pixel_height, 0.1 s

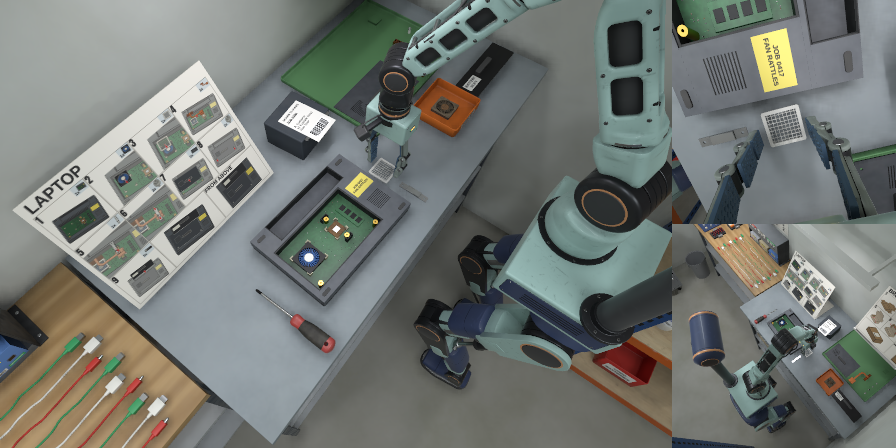R 119 844 587, 1 100 -1, -79 1 61, 61. Base. Camera 884, 0 89 45, 100 0 0

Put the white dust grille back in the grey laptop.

R384161037500500500500 B500500500
